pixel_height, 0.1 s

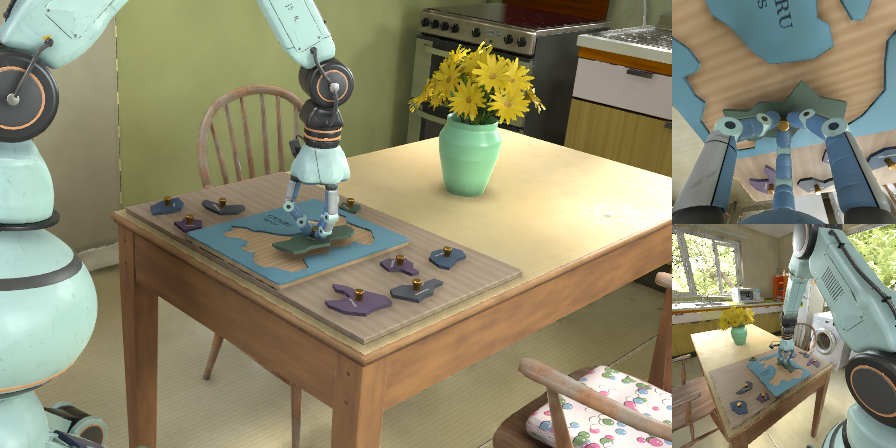R 2 544 1338, 0 100 1, 100 0 -1, 9, tips 0 -14 145, 11 6 145, -10 6 145. Base. Camera 598, 2 37 93, 100 -6 0

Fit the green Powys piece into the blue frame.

R315230050500500500491t500509495i489492493m511493493 B500500500
